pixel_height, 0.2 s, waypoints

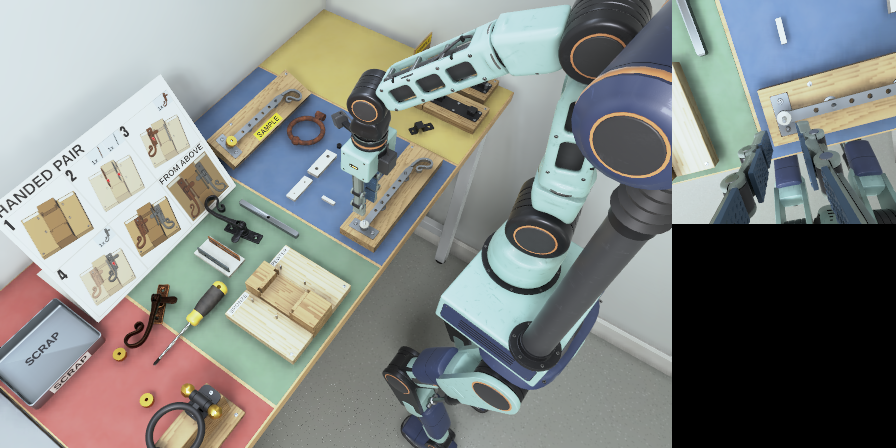R 55 916 667, 0 100 0, 58 0 82, 29. Base. Camera 1045, 0 83 55, 100 1 0

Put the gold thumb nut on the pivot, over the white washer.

R364198132500500500500 B500500500
